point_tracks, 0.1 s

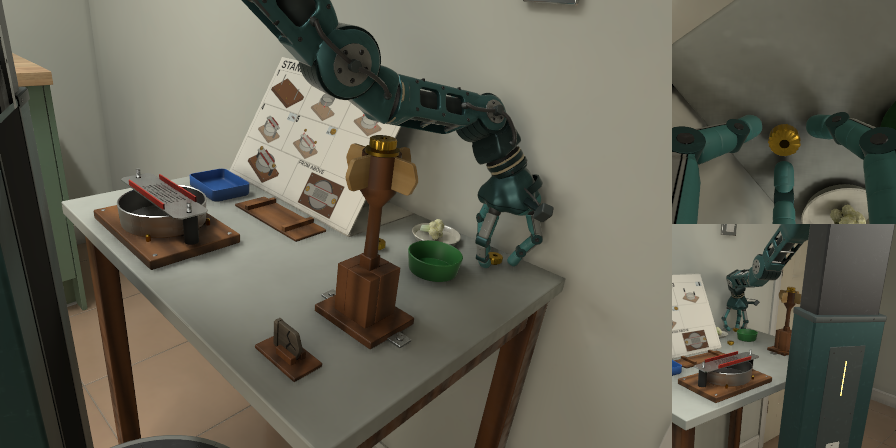R 279 53 871, -7 90 42, -96 -18 21, 44, tips 0 -30 153, 26 15 152, -27 15 152. Base. Camera 411, 7 -90 -42
0: (509.2, 189.5, 0.821)
1: (513.2, 256.7, 0.864)
2: (475.4, 249.8, 0.878)
3: (0.000, -0.030, 0.153)
4: (0.026, 0.015, 0.152)
5: (-0.027, 0.015, 0.152)
base: (0.000, 0.000, 0.000)

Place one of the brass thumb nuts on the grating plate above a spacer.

0: (508.9, 190.4, 0.821)
1: (513.2, 257.5, 0.865)
2: (475.1, 250.6, 0.878)
4: (0.027, 0.015, 0.152)
